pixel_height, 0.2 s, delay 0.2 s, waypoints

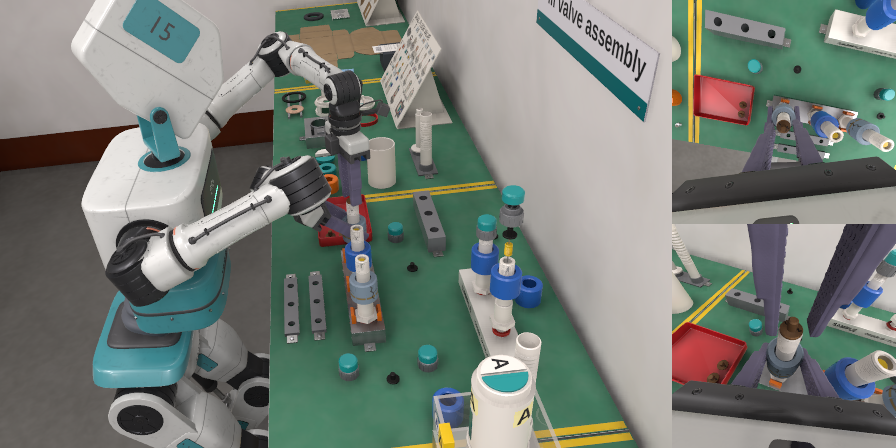R -22 868 1216, 71 67 21, 28 0 -96, 55. L -30 772 1214, 0 100 0, 41 0 -91, 33. Base. Camera 994, -5 57 82, 100 8 0

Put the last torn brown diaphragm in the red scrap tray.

R356228126500501500491 L351194221501498500475 B500500500
